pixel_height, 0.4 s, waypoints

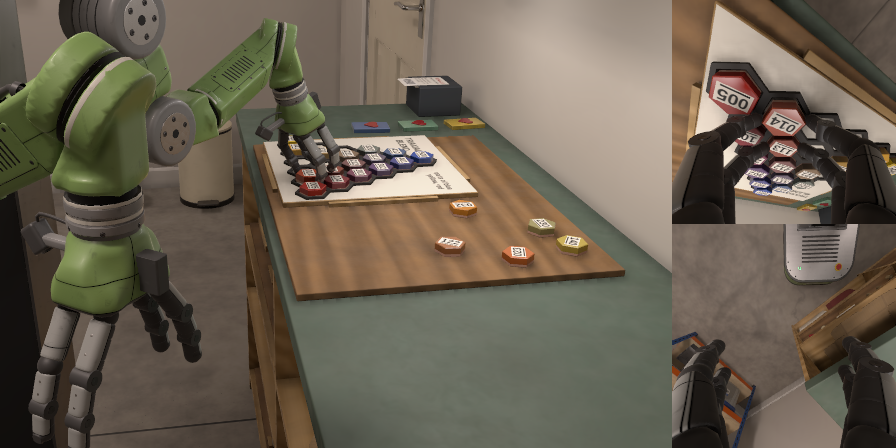R -176 407 578, 0 100 0, 45 0 89, 126, tips 18 -74 147, 18 74 147, -18 74 147, -18 -74 147. L -32 505 1414, 26 94 22, -65 0 76, 47, tips 18 31 147, 18 -32 147, -18 -24 146, -18 24 146. Base. Camera 554, 1 40 92, 100 -2 0

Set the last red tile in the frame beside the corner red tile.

R123383148500500500500 L314166049500500500506t500502500i500497500m500496500r500504500 B500500500
